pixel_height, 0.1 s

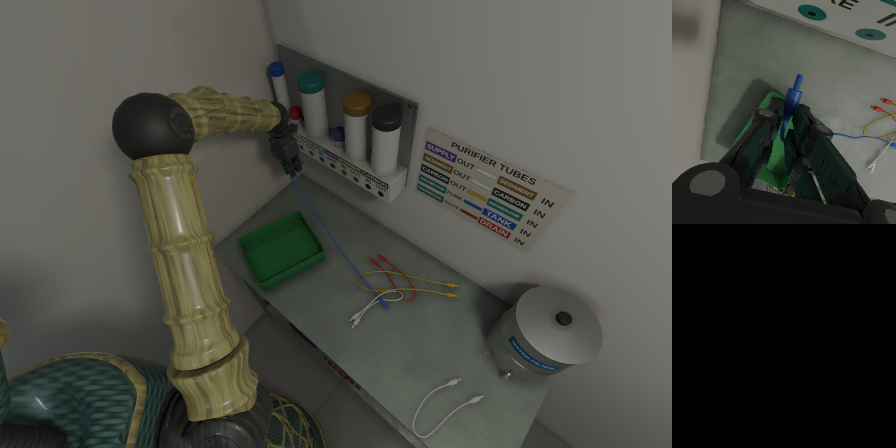R -211 839 822, 6 100 6, 75 -1 -66, 13. Base. Camera 1174, -6 82 57, 100 7 0

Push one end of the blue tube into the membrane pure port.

R293167345500500500487 B500500500
